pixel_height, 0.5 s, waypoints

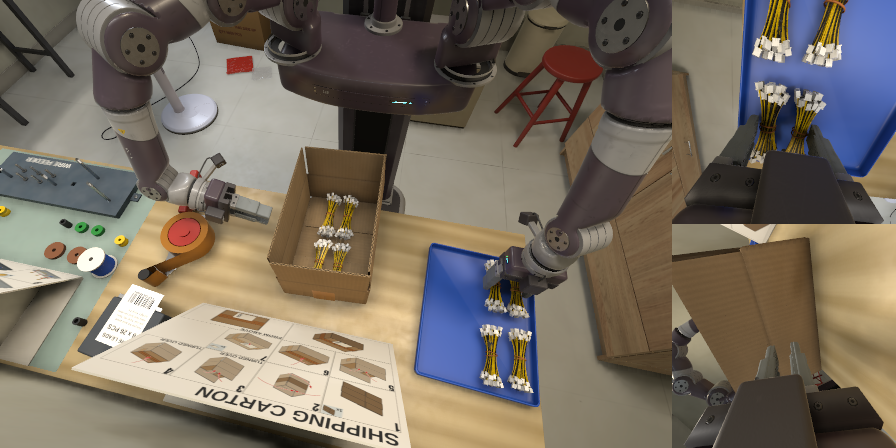R -164 583 345, 93 33 -17, -32 94 9, 20. L 358 640 199, -1 100 -5, -97 0 24, 70. Base. Camera 680, -1 88 48, 100 1 0

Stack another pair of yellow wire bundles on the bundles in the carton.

R264213097 L503258142500545499496 B500500500
